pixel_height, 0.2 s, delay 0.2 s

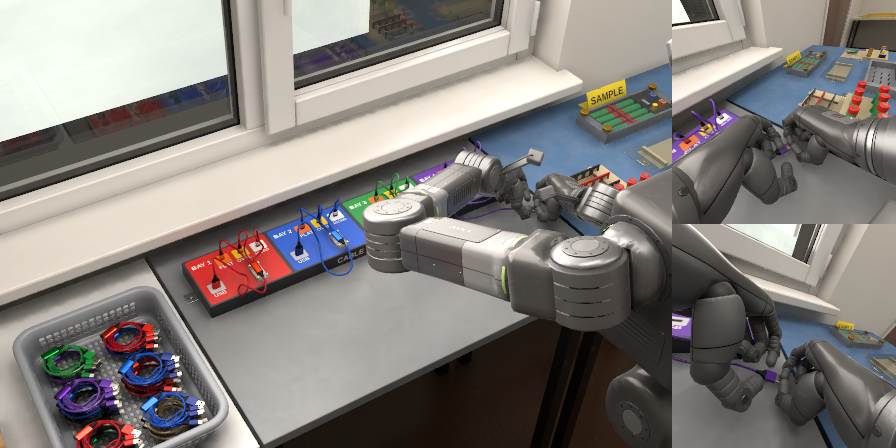R 414 1160 1346, -33 90 28, 5 -28 96, 0, tips 18 39 105, 20 51 107, 6 45 66, -10 42 58, -22 41 53. L 386 1124 1311, 52 85 -8, -15 0 -99, 11, tips 18 -29 107, 18 -66 108, 6 -43 74, -10 -40 67, -22 -39 59. Base. Camera 1160, 0 67 75, 100 0 0

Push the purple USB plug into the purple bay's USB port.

R533210000494501497501t502514492i502487491m500500498r500501500l501500499 L527207036500500500501t500500500i500500500m500500500r500500501l501500501 B500500500
